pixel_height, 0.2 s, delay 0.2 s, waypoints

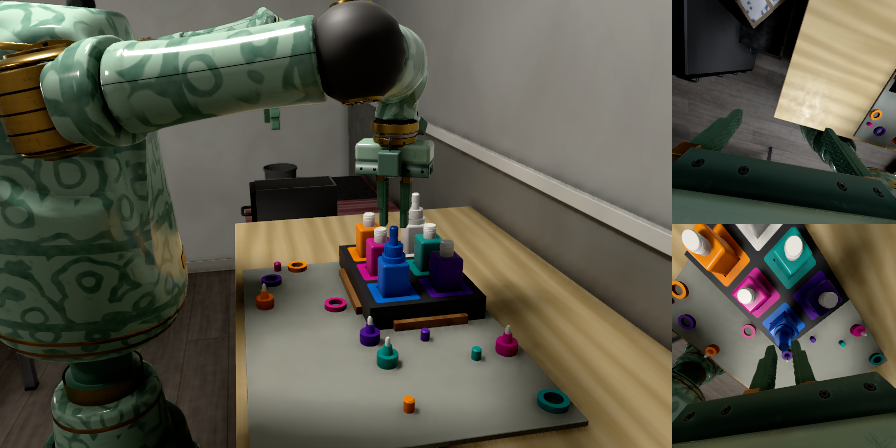R 85 274 813, 0 100 0, 95 0 -31, 21. L -158 195 1328, 1 100 0, 24 0 -97, 110. Base. Camera 449, -1 33 94, 100 2 0

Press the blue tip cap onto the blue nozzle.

R393225162500500500500 L271120253500500501500 B499500500
